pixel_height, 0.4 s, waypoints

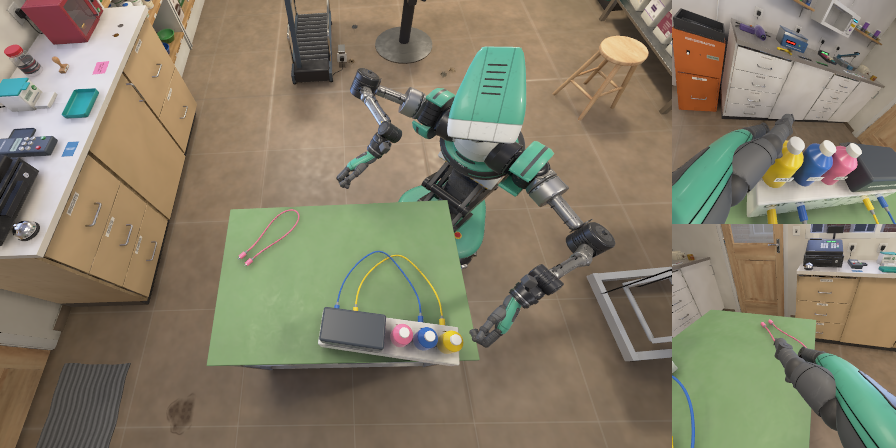R 22 931 598, -2 81 -59, -100 3 7, 0, tips 64 95 79, 23 80 105, 4 84 111, -13 79 106, -31 68 92. L 319 925 154, -83 54 13, 7 -14 99, 0, tips 64 -95 80, 23 -81 105, 4 -84 112, -14 -78 106, -31 -69 91. Base. Camera 1120, -5 89 45, 100 6 0

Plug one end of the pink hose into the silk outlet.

R356189189t501500500i500500500r500500500l500500500 L477345160493512514500t500500500i500500500m500500500r500500500l500500500 B500500500
